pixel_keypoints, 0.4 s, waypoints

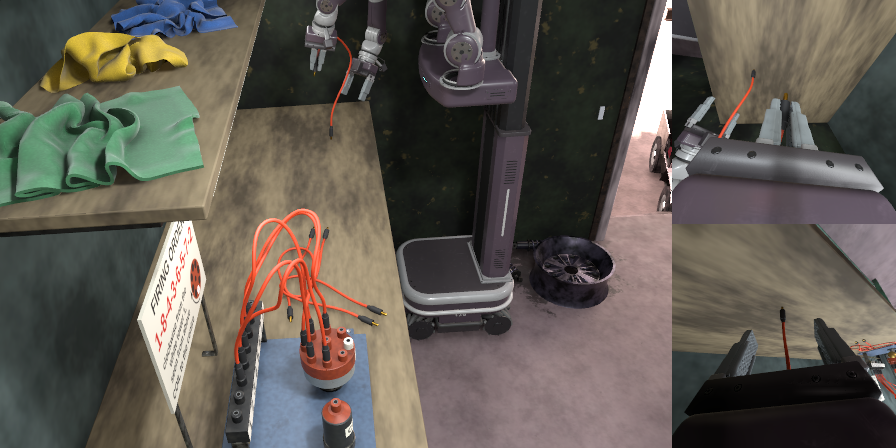R 64 -476 2141, -36 92 17, 70 39 -59, 80. L -65 -515 1894, -18 66 73, -98 -11 -15, 14. Base. Camera 1831, -6 -81 -58

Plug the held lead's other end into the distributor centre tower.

R528258499507300499526311500 L485213500476261501482263499 B500500500
